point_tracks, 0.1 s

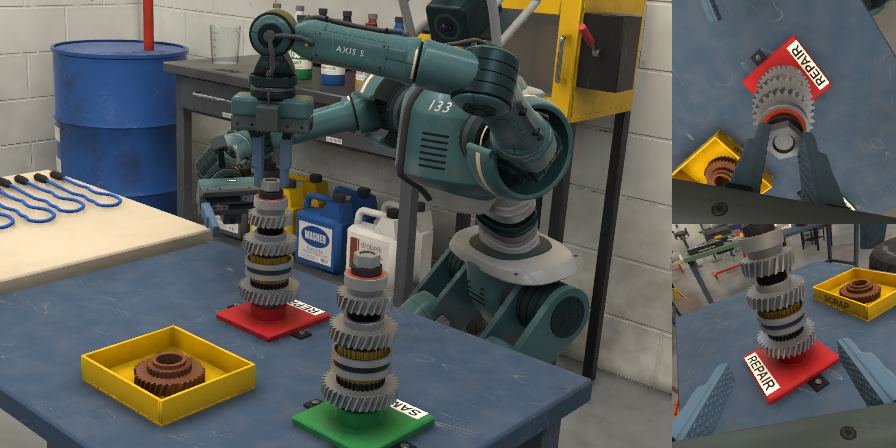R -145 3 1518, 33 52 -79, -94 6 -35, 92. L -94 -66 1371, -4 95 30, 99 7 -11, 26. Base. Camera 1362, 4 -96 -29
0: (227.4, 188.2, 1.613)
1: (278.2, 222.9, 1.538)
2: (211.0, 227.3, 1.499)
10: (272.1, 95.4, 1.335)
11: (286.2, 178.5, 1.368)
12: (255.0, 176.4, 1.373)
base: (0.000, 0.000, 0.000)

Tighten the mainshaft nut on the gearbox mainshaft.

0: (227.5, 188.1, 1.613)
1: (278.2, 222.8, 1.538)
2: (211.1, 227.3, 1.499)
10: (272.3, 95.4, 1.334)
11: (275.5, 178.8, 1.364)
12: (264.9, 176.3, 1.375)
